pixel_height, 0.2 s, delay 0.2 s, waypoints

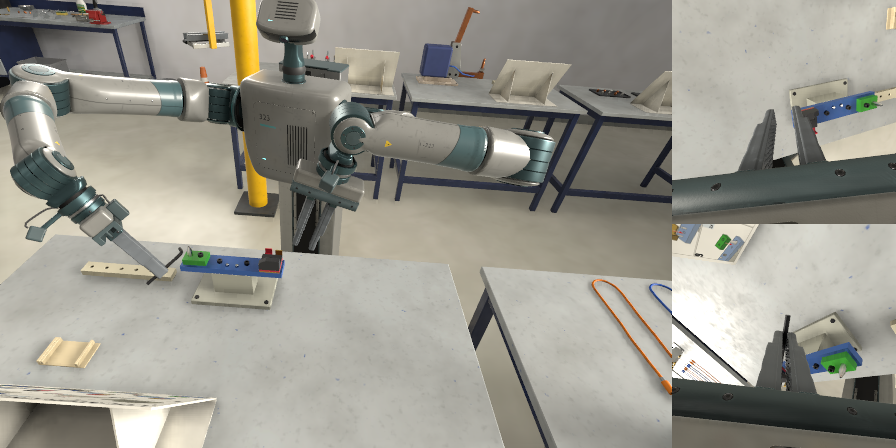R -334 539 545, 57 82 -2, -51 37 78, 6. L -35 474 583, -29 96 1, -96 -29 4, 23. Base. Camera 724, 4 59 81, 100 -6 0

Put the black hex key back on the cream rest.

R132288145457421524494 L347253212498500468500 B500499499
